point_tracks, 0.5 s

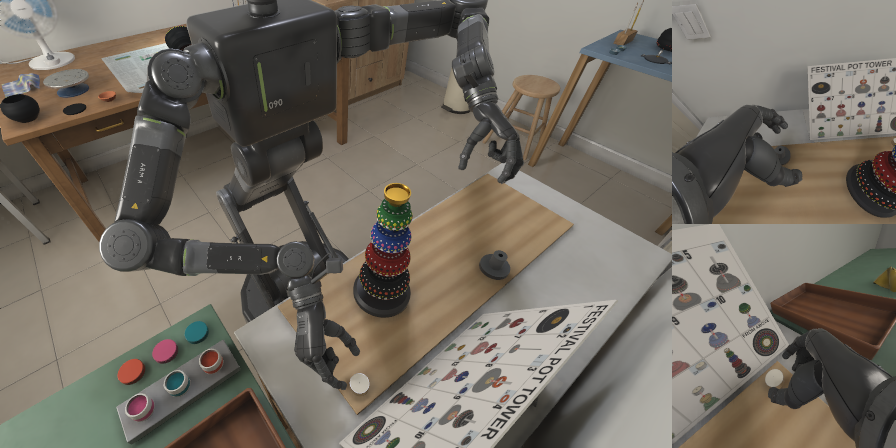R 22 268 658, 66 68 31, -39 67 -63, 34, tips 15 13 124, 15 80 125, 6 43 74, -10 41 66, -22 39 60. L 313 -114 744, -28 91 30, -78 -39 48, 70, tips 15 -4 125, 24 -89 126, 6 -89 126, -10 -40 66, -21 -39 59. Base. Camera 1515, -1 -68 -73
0: (302.4, 328.2, 0.621)
1: (351.7, 352.7, 0.675)
2: (341.1, 379.2, 0.641)
3: (0.015, 0.013, 0.124)
4: (0.015, 0.080, 0.125)
5: (0.006, 0.043, 0.074)
6: (-0.010, 0.041, 0.066)
7: (-0.022, 0.039, 0.060)
10: (506.0, 112.4, 0.708)
11: (461.9, 162.8, 0.766)
12: (503.8, 176.3, 0.722)
13: (0.015, -0.004, 0.125)
14: (0.024, -0.089, 0.126)
15: (0.006, -0.089, 0.126)
16: (-0.010, -0.040, 0.066)
17: (-0.021, -0.039, 0.059)
base: (0.000, 0.000, 0.000)

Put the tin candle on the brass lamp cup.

0: (302.3, 328.2, 0.621)
1: (351.7, 352.6, 0.675)
2: (341.1, 379.3, 0.641)
4: (0.015, 0.081, 0.125)
6: (-0.010, 0.041, 0.065)
7: (-0.021, 0.039, 0.059)
10: (502.8, 114.6, 0.762)
11: (472.1, 168.0, 0.789)
12: (515.6, 172.1, 0.766)
15: (0.007, -0.090, 0.126)
